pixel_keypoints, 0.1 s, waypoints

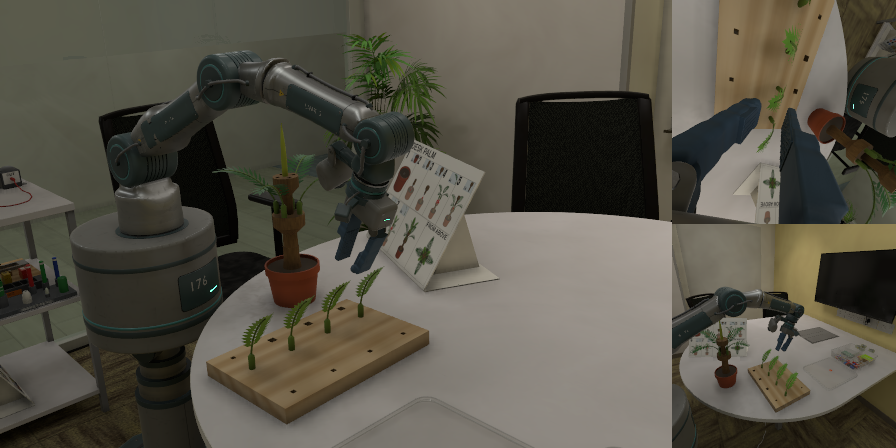R 18 55 1261, -24 78 58, -63 -58 52, 30. Base. Camera 652, -5 -95 -31

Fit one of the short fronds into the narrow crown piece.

R521512524509595528492568525 B501500500
